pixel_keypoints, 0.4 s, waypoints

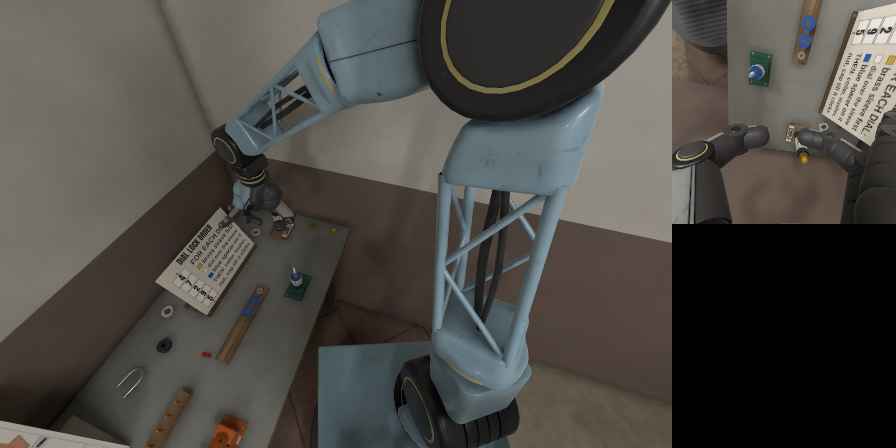R -194 3 718, -2 61 79, -98 -16 10, 33, tips 0 -29 158, 30 122 159, 0 26 160, -30 124 157. Base. Camera 819, 0 -65 -76

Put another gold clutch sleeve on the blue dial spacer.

R406436525423486516414474535t500501500i500503497m500500500r500499501 B500500500
